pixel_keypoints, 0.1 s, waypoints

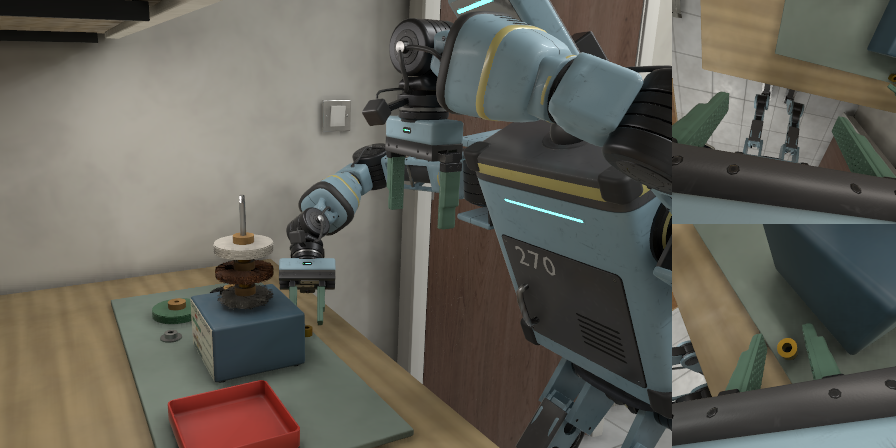R -56 179 1139, 2 82 -58, -100 0 -3, 39. L 112 -20 801, -1 97 25, -44 -23 87, 110. Base. Camera 507, 1 -97 -25

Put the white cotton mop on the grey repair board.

R481496471488577464452572478 L587343500 B500500500
